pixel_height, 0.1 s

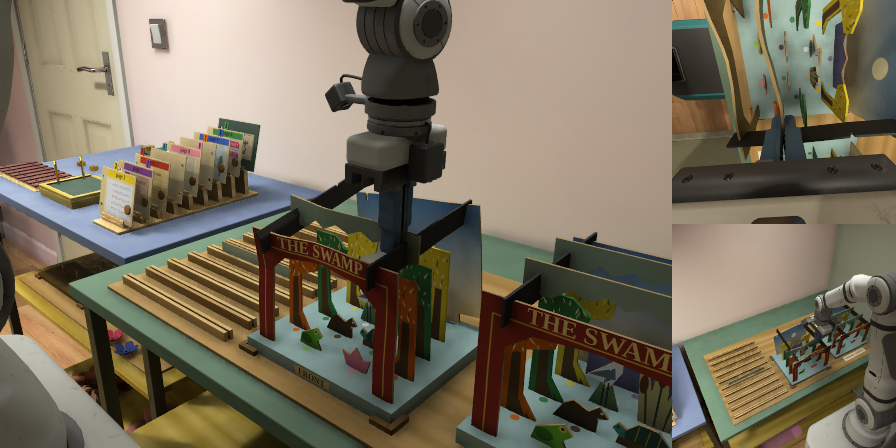R 60 230 579, -2 100 3, 67 -1 74, 3. Base. Camera 411, 0 34 94, 100 1 0

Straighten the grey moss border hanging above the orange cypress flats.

R393241180499501497502
